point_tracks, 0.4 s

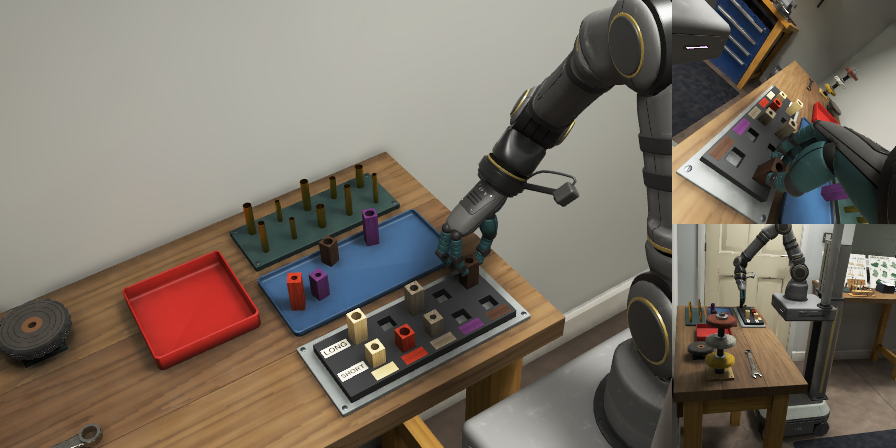R 177 51 1109, 8 75 65, -92 31 -24, 14, tips 12 24 105, 21 50 106, 6 52 106. Base. Camera 1673, -8 -74 -67
0: (469.3, 190.9, 1.031)
1: (478.5, 256.8, 1.113)
2: (455.9, 264.9, 1.105)
3: (0.012, 0.024, 0.105)
4: (0.021, 0.050, 0.106)
5: (0.006, 0.052, 0.106)
base: (0.000, 0.000, 0.000)

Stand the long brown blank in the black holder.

0: (468.8, 189.1, 1.029)
1: (479.1, 254.8, 1.112)
2: (454.4, 263.7, 1.103)
3: (0.012, 0.023, 0.105)
4: (0.021, 0.052, 0.106)
5: (0.006, 0.054, 0.105)
